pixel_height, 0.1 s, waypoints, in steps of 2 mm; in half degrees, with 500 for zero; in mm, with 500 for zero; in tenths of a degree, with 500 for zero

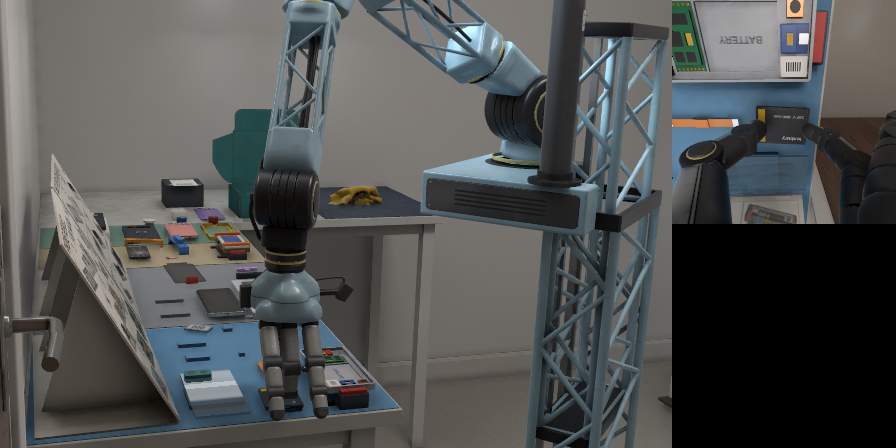R -63 500 1218, -1 100 0, 24 0 -97, 44, tips 0 -34 176, 30 122 160, 0 33 178, -30 124 158. Base. Camera 1336, 1 21 98, 100 -3 0

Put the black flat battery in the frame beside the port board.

R281383417500500500485t500509497i500493506m500484496r500494505 B500500500
